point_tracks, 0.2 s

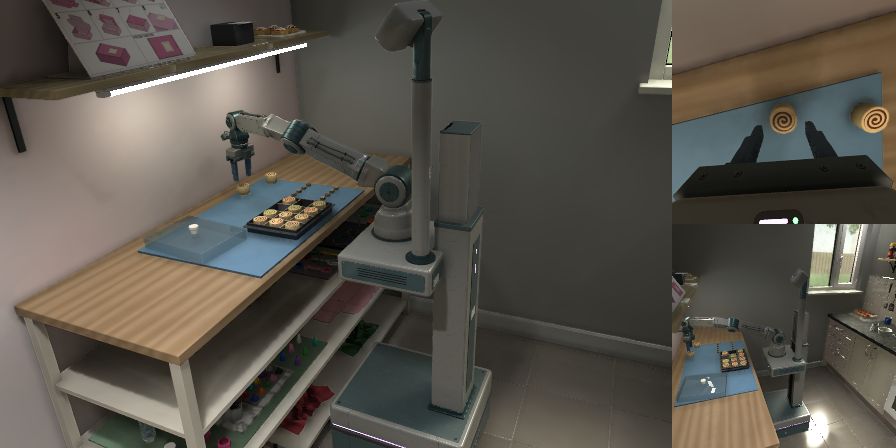R -375 -195 2208, 1 90 44, 58 -36 73, 60. Base. Camera 781, -6 -91 -40
0: (238.7, 145.5, 2.156)
1: (234.2, 177.3, 2.179)
2: (248.2, 171.4, 2.237)
base: (0.000, 0.000, 0.000)

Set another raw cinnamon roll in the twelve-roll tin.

0: (238.6, 146.3, 2.157)
1: (234.1, 178.1, 2.180)
2: (248.1, 172.2, 2.238)
